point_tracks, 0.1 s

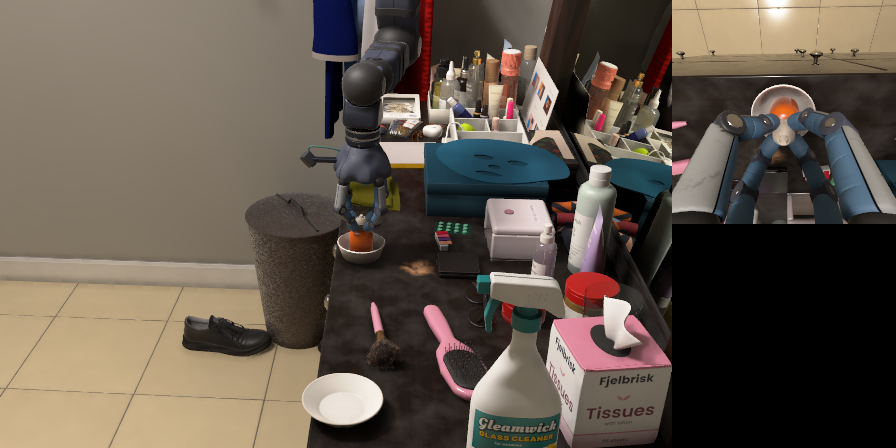R 45 -5 1442, 0 89 45, 77 -29 57, 18, tips 0 -17 146, 17 -1 146, 1 17 146, -17 0 146. Base. Camera 720, 0 -89 -45
0: (361.5, 157.5, 1.388)
1: (352.5, 223.3, 1.431)
2: (368.5, 217.2, 1.453)
3: (0.000, -0.017, 0.146)
4: (0.017, -0.001, 0.146)
5: (0.001, 0.017, 0.146)
6: (-0.017, 0.000, 0.146)
base: (0.000, 0.000, 0.000)

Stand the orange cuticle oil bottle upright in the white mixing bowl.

0: (361.5, 160.1, 1.390)
1: (355.6, 224.6, 1.437)
2: (365.3, 220.9, 1.451)
3: (0.000, -0.005, 0.140)
4: (0.000, -0.002, 0.137)
5: (0.001, 0.000, 0.136)
6: (-0.001, 0.001, 0.138)
